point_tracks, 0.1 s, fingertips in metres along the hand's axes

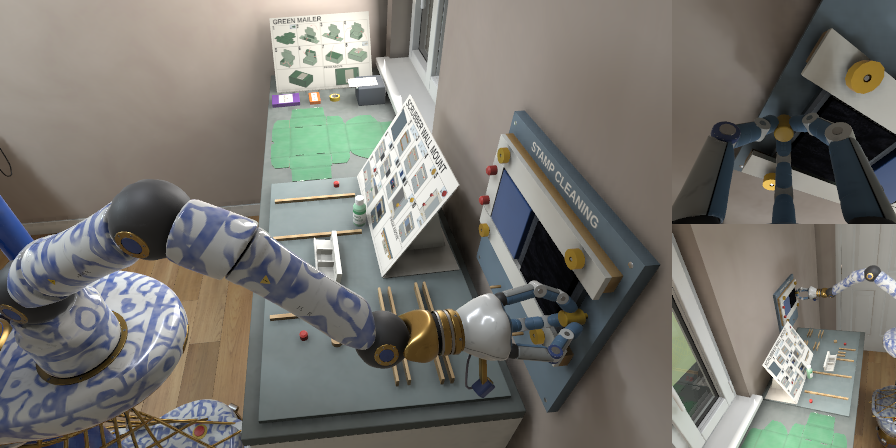R 310 129 570, 99 -10 4, -10 -66 74, 15, tips 0 -16 146, 13 8 146, -14 8 146. Base. Camera 801, -4 -74 -67
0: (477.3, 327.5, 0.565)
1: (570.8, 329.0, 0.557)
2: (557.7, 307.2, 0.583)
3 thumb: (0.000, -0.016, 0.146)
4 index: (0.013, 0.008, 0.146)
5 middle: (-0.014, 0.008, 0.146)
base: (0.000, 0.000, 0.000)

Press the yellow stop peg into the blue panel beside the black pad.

0: (484.8, 326.7, 0.565)
1: (575.3, 323.4, 0.563)
2: (567.7, 311.1, 0.578)
3 thumb: (0.000, 0.007, 0.132)
4 index: (-0.013, -0.008, 0.126)
5 middle: (0.013, -0.008, 0.125)
